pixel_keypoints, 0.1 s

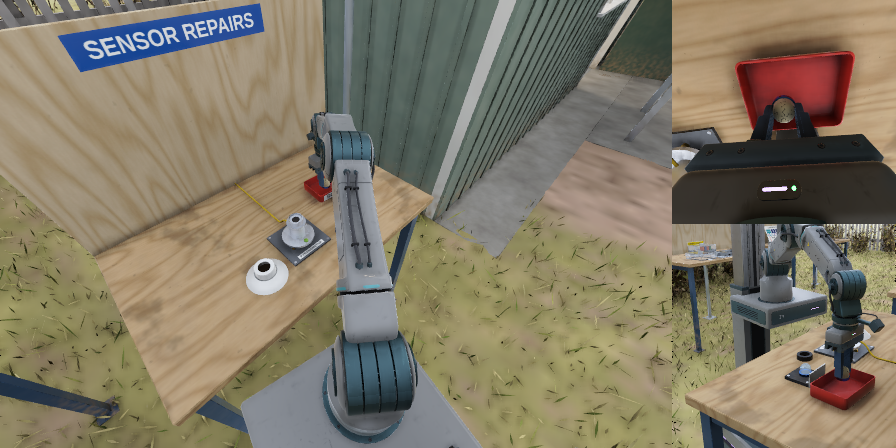R -39 -161 1011, 0 67 74, 76 -48 44, 29. Base. Camera 694, 0 -67 -74

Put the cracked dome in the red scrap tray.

R488399513485444514493437509 B500500500
